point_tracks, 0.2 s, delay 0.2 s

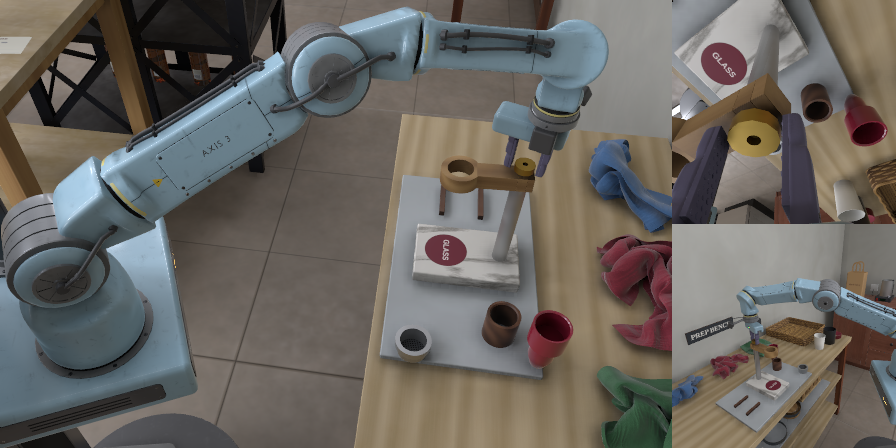R 308 -87 946, 1 69 72, 87 35 -34, 38. Base. Camera 890, -1 -68 -73
0: (556.4, 100.5, 0.859)
1: (518.2, 160.0, 0.956)
2: (555.6, 171.9, 0.936)
base: (0.000, 0.000, 0.000)

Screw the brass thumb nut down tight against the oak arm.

0: (554.4, 93.6, 0.869)
1: (518.8, 163.4, 0.949)
2: (551.2, 154.6, 0.963)
